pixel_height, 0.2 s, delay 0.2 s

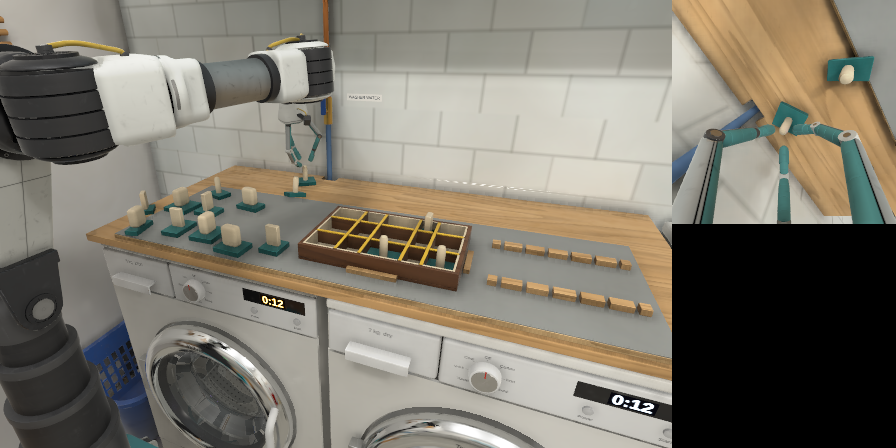R -108 345 1203, 11 94 33, -99 14 -6, 31, tips 0 -22 199, 19 11 199, -19 11 199. Base. Camera 427, -1 43 90, 100 2 0

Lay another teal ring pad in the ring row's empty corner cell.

R304166053501500500491t500507500i494496500m504498500 B500500500
